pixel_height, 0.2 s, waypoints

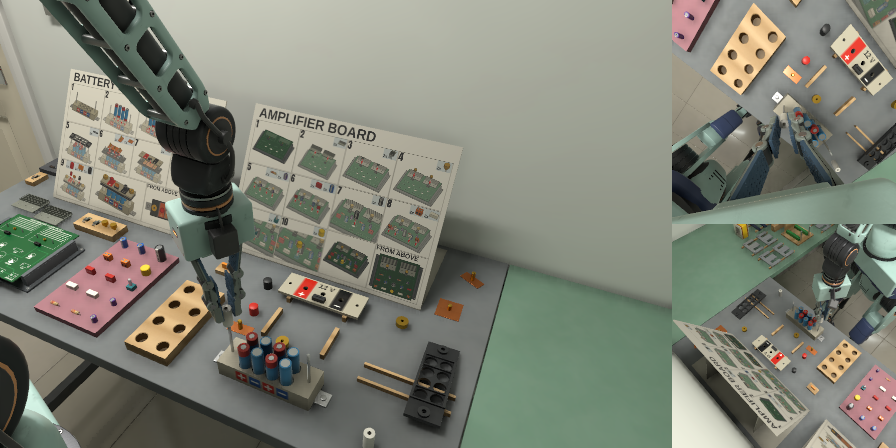R -154 538 526, 0 100 0, 84 0 54, 15. Base. Camera 675, 1 59 80, 100 -2 0

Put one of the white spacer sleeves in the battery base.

R224308127500500500493 B499500500
